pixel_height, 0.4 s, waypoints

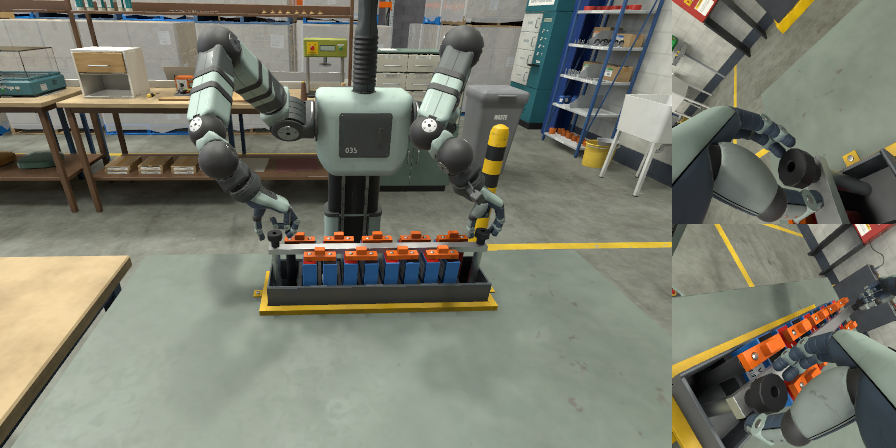R -123 409 716, 0 100 -1, 95 0 32, 44, tips 13 11 105, 20 68 105, 5 68 105, -8 34 55. L 331 410 741, 0 100 -1, -94 -1 -33, 44, tips 13 -11 105, 20 -67 106, 5 -68 105, -9 -34 56. Base. Camera 572, 1 47 88, 100 -2 0

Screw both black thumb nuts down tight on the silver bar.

R275232163501404501501t500500500i500500500m500500500r500500500 L481231161501404501500t500501500i500500500m500499500r500500500 B500500499
